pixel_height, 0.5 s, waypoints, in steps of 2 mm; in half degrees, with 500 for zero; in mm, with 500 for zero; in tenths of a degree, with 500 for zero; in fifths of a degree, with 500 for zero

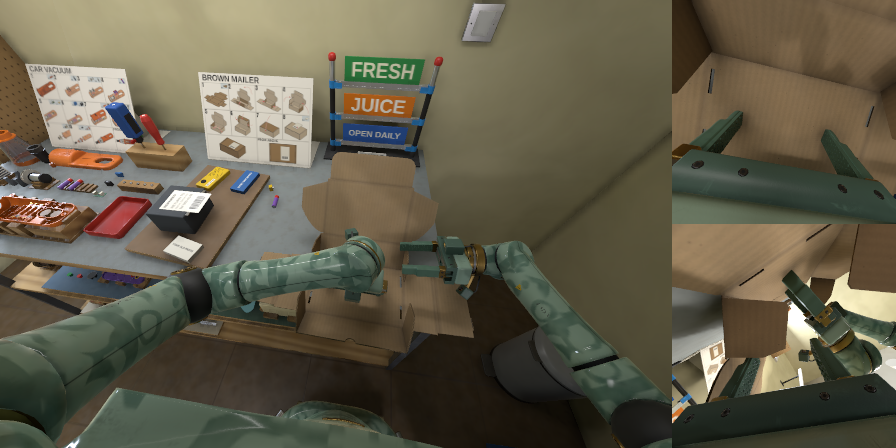R 162 461 287, -98 15 13, -17 -29 -94, 70. L 44 540 249, 4 97 25, 98 0 -17, 110. Base. Head 8 50. Camera 1336, 0 77 64, 100 0 0

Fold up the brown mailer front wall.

R404279431500499501499 L353287399500500501501
